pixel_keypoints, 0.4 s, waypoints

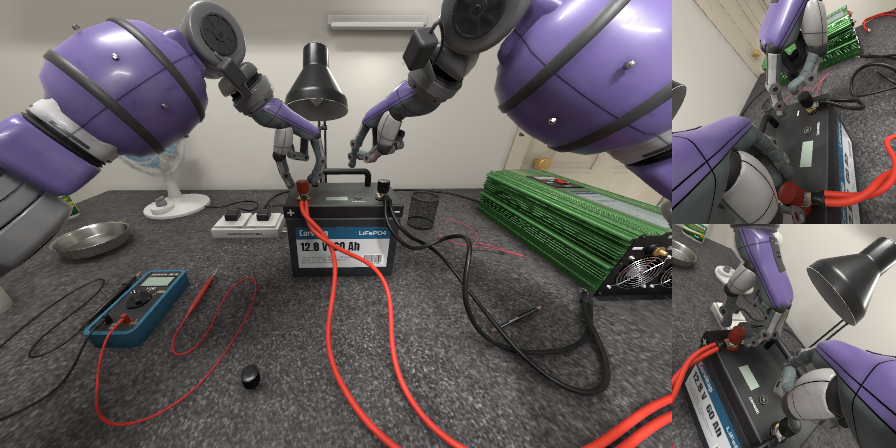R 75 -89 384, 1 83 56, -53 -47 70, 0, tips 33 78 94, 29 110 121, 5 41 64, -10 37 59. L -64 -85 423, 1 87 49, -84 27 -47, 31, tips 16 -23 124, 23 -69 126, 6 -69 125, -10 -40 62. Base. Head 0 29. Camera 347, 0 -88 -48

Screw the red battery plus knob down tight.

R556286611554403560547400561t501500500i500500500m500500500r500500500 L459321498456433489474425504t500500500i500500500m500500500r500500504 B500500500
